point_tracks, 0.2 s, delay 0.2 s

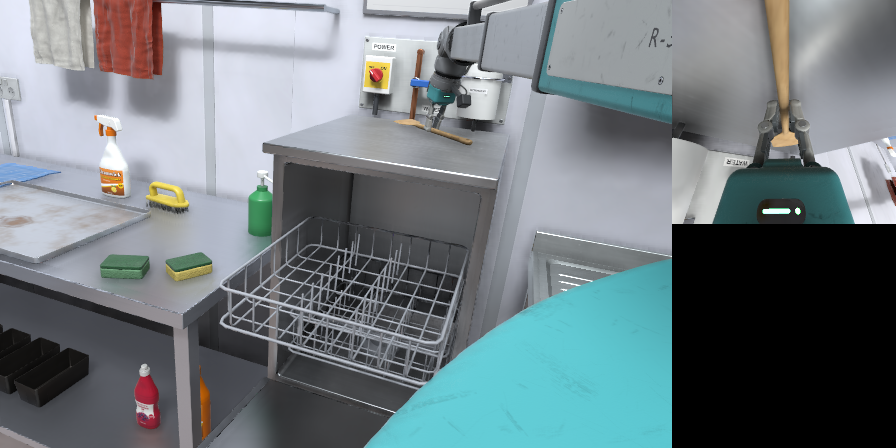R 234 -237 1167, -17 82 55, -92 7 -39, 10. Camera 1417, 7 -93 -35
0: (445.7, 76.7, 1.101)
1: (436.3, 125.4, 1.173)
2: (425.9, 125.3, 1.161)

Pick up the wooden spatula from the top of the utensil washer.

0: (447.1, 67.4, 1.093)
1: (435.8, 116.9, 1.163)
2: (428.9, 116.8, 1.155)
